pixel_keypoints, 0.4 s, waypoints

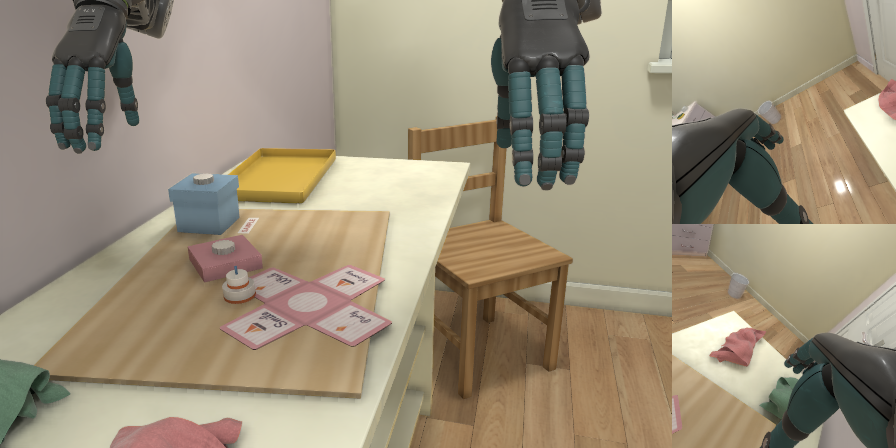R -265 -114 709, 4 93 38, -10 38 -92, 96, tips 15 -12 123, 21 106 124, 4 106 125, -13 107 122. L 161 -64 528, 4 93 38, 10 -38 92, 96, tips 18 11 124, 21 -106 124, 4 -106 125, -13 -107 122. Base. Camera 448, -4 -93 -38

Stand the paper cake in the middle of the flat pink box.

L692175500675379450686404558t546391453i506462472m500457480r495464479 B500500500
